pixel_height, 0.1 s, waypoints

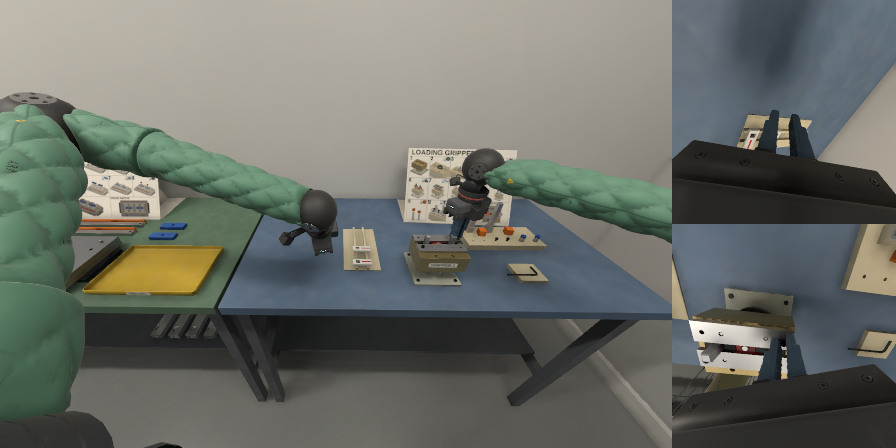R 360 416 527, 0 100 0, 95 0 33, 9. L -41 432 501, 0 87 50, -19 -49 85, 15. Base. Camera 546, 0 58 81, 100 0 0

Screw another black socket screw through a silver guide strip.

R455233129500587499492 L321243114 B500501500
